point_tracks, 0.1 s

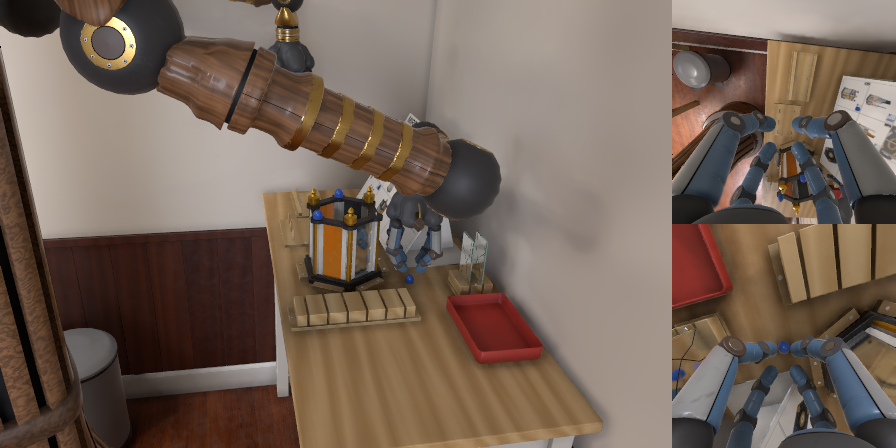R 171 84 1291, -3 90 44, -64 -35 69, 33, tips 0 -27 179, 26 0 179, 0 26 179, -27 0 179. L -123 -296 1492, -2 90 44, 49 -37 79, 39, tips 0 29 179, 29 0 179, 0 -29 179, -29 0 178. Camera 694, 3 -90 -44
0: (415.3, 212.0, 1.239)
1: (419.1, 264.7, 1.273)
2: (402.0, 255.3, 1.309)
3: (0.000, -0.027, 0.179)
4: (0.026, 0.000, 0.179)
5: (0.000, 0.026, 0.179)
6: (-0.027, 0.000, 0.179)
10: (287.2, 63.3, 1.440)
11: (294.1, 107.7, 1.516)
12: (281.6, 112.5, 1.469)
13: (0.000, 0.029, 0.179)
14: (0.029, 0.000, 0.179)
15: (0.000, -0.029, 0.179)
16: (-0.029, 0.000, 0.178)

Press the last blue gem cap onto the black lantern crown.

0: (414.3, 220.7, 1.247)
1: (418.2, 272.8, 1.281)
2: (401.3, 263.2, 1.318)
4: (0.026, 0.000, 0.178)
5: (0.000, 0.026, 0.178)
10: (287.1, 63.2, 1.439)
11: (294.0, 107.6, 1.515)
12: (281.5, 112.4, 1.469)
13: (0.000, 0.030, 0.178)
14: (0.030, -0.001, 0.178)
15: (-0.001, -0.029, 0.178)
16: (-0.030, 0.000, 0.178)
